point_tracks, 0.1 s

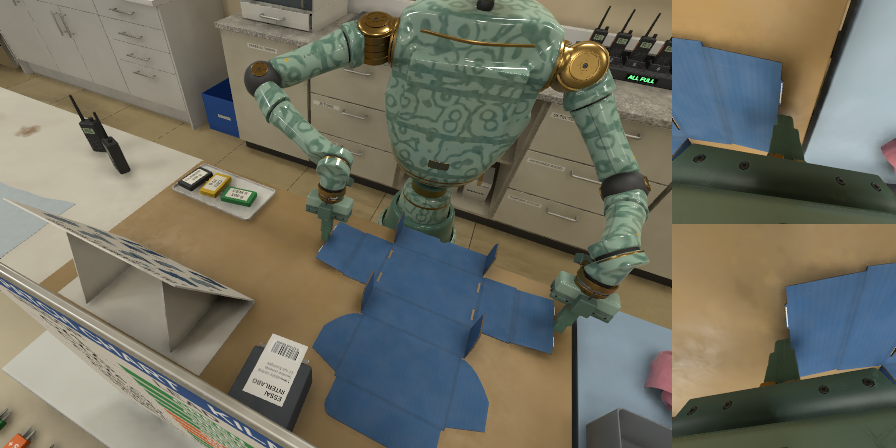R -28 30 931, -12 81 57, 95 27 -18, 0. L 498 227 769, -16 81 57, 84 41 -35, 0. Base. Camera 717, 4 -70 -72
0: (329.8, 196.1, 0.863)
1: (321.2, 233.2, 0.933)
2: (328.2, 235.2, 0.930)
10: (589.3, 286.8, 0.701)
11: (563.2, 327.1, 0.765)
12: (553.6, 322.5, 0.772)
base: (0.000, 0.000, 0.000)

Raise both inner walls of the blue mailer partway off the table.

0: (338.6, 189.0, 0.859)
1: (326.8, 229.3, 0.916)
2: (333.7, 231.7, 0.911)
10: (585.2, 273.0, 0.705)
11: (560.7, 318.8, 0.756)
12: (551.0, 314.6, 0.762)
